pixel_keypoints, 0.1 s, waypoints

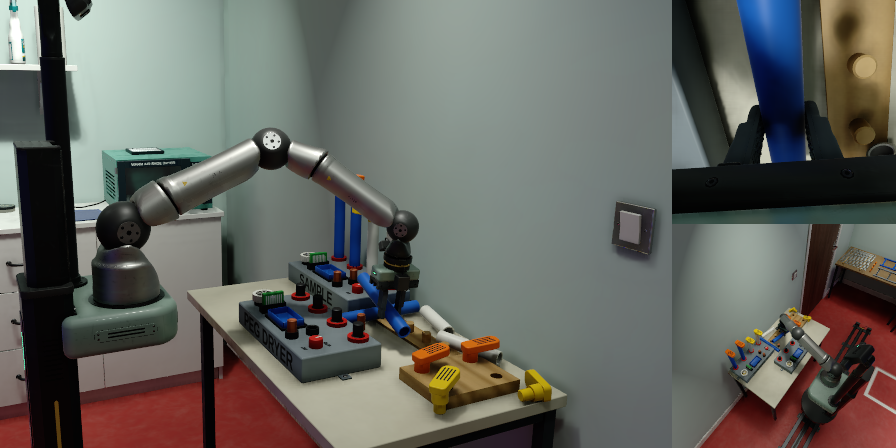R 131 218 1692, -12 95 29, 91 -1 41, 33. Base. Camera 662, 2 -98 -22

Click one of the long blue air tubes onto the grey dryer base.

R558557504540621510555620508
